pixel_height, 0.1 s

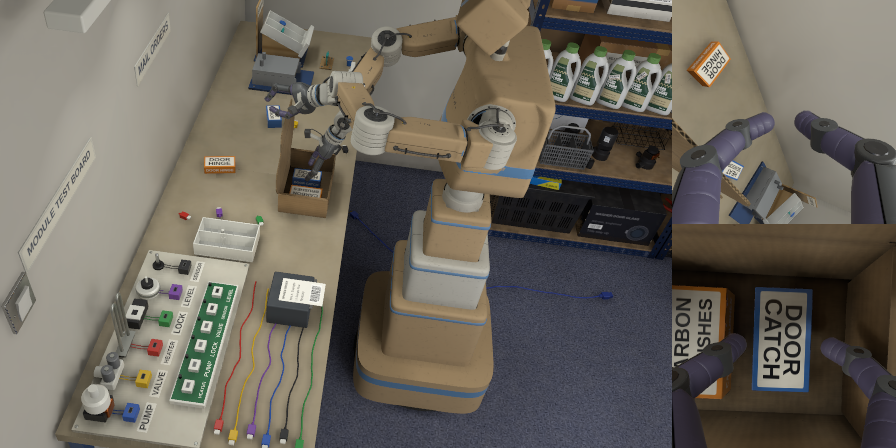R 28 1369 1634, -42 91 5, 10 0 100, 57, tips 0 -37 146, 0 37 147. L -94 1098 1591, -78 49 38, -44 -87 21, 15, tips 0 16 146, 0 -15 147. Base. Camera 1428, 6 70 71, 100 -8 0

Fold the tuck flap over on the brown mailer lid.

R313156101498503501499t500499500i500500500 L273102323501500501501t500501500i500500500
